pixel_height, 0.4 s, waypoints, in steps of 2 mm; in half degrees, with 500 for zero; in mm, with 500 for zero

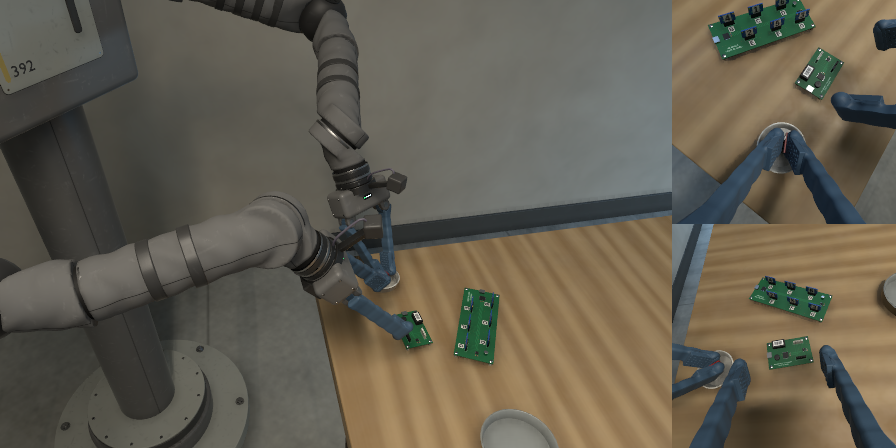R 82 604 550, 65 74 17, 25 1 -97, 84. L 84 643 665, 32 87 -39, -77 0 -63, 3. Camera 1435, 0 63 78, 100 0 0

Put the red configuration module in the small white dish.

R379302416500500500500 L382273391500500500515
